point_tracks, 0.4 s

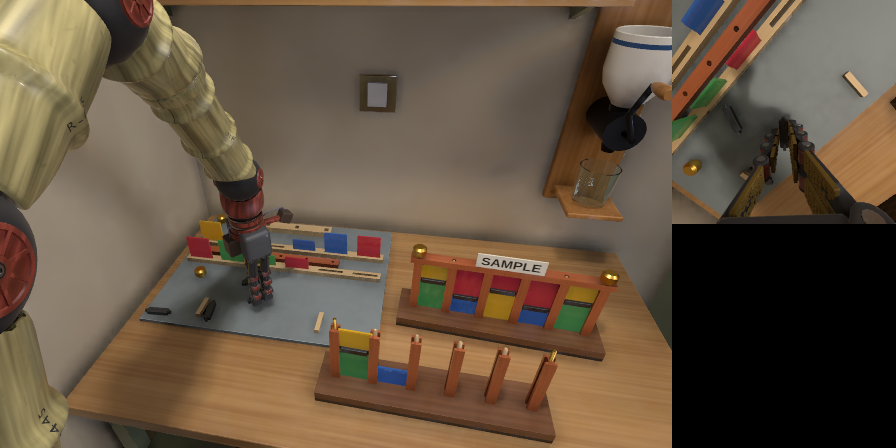R -165 144 882, 2 81 58, 59 46 -66, 13. Base. Camera 1490, -2 -82 -57
0: (250.1, 246.8, 0.812)
1: (254.3, 286.3, 0.893)
2: (261.5, 295.2, 0.871)
base: (0.000, 0.000, 0.000)

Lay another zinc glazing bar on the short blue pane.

0: (260.4, 220.6, 0.743)
1: (265.1, 266.8, 0.821)
2: (270.6, 274.6, 0.802)
